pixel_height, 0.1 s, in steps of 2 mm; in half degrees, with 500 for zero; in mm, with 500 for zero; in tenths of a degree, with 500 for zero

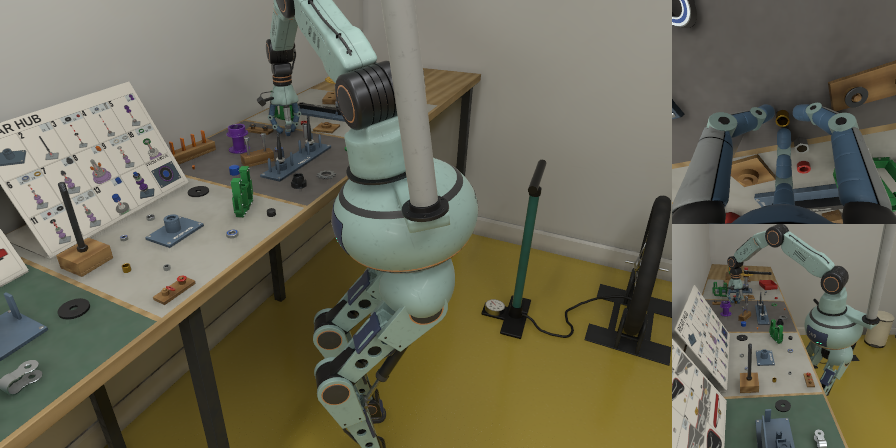R -186 609 1678, 0 100 -1, -25 1 97, 26, tips 0 -21 147, 18 10 147, -19 11 147. Base. Camera 1428, -2 50 87, 100 4 0

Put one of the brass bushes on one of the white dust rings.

R286129408500500500501t500500500i500500500m501500501 B500500500
